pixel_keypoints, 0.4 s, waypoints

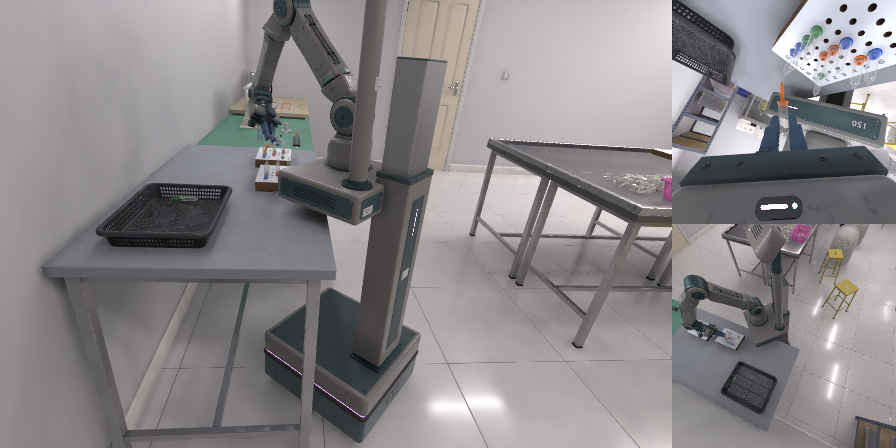R -237 -309 1284, 26 86 -44, 67 17 73, 13. Base. Camera 465, 8 -90 -43

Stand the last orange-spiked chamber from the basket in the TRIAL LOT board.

R445341563447373564452373552 B500500500
